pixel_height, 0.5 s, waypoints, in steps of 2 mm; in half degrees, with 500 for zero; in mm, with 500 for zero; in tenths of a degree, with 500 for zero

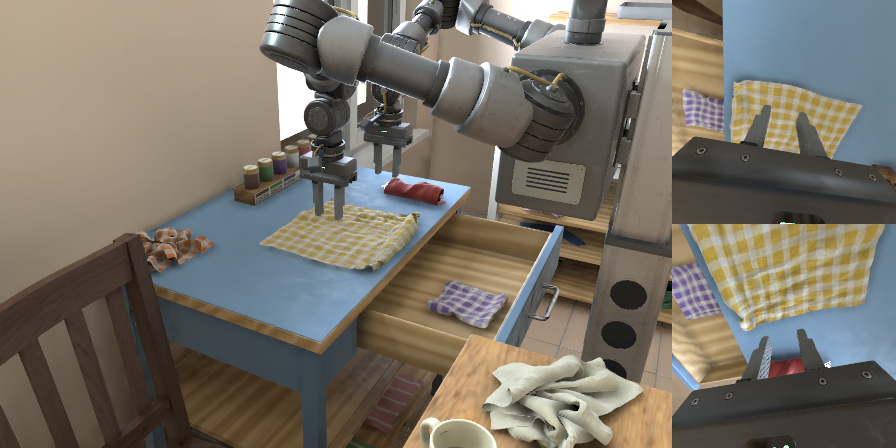R 124 503 1378, 0 100 0, -87 0 50, 36. L -18 503 1128, 0 100 0, -87 0 49, 36. Base. Camera 1385, 0 43 90, 100 1 0

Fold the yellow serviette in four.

R331182409501500500496 L262222408500500500497 B500500500
